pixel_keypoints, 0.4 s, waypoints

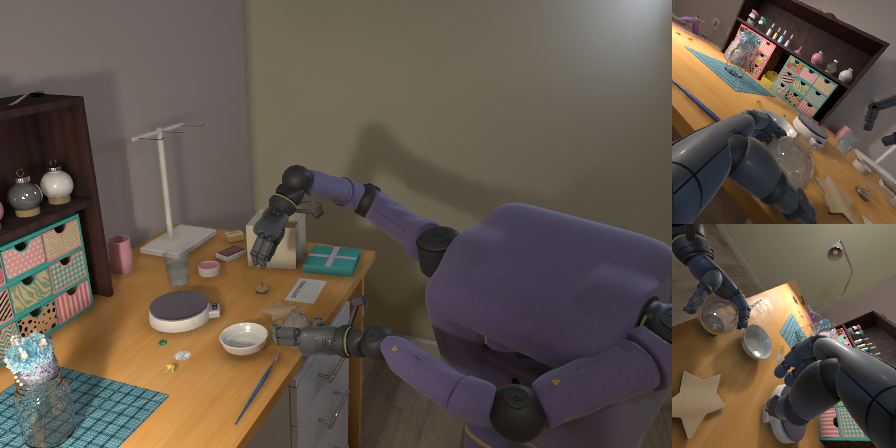R -166 81 1303, -30 88 35, -36 24 -90, 24, tips 16 20 106, 26 60 107, 7 60 107. L -84 222 1217, -45 -6 89, 88 -16 44, 82, tips 17 9 105, 26 -89 106, 7 -89 106. Camera 682, 0 -93 -36

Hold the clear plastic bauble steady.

R435474530436539530419546535t500500500i500500500m500500500 L484672500482643501438661498t500500500i500500500m500500500
